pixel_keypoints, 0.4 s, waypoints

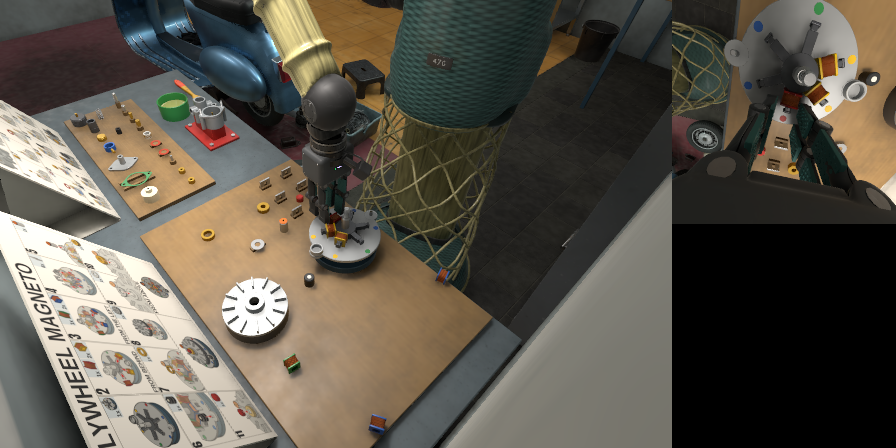R -18 -36 800, -3 68 74, -74 48 -47, 28. Base. Camera 655, 3 -67 -74

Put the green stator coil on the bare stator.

R491398495499461496481477496 B500500500
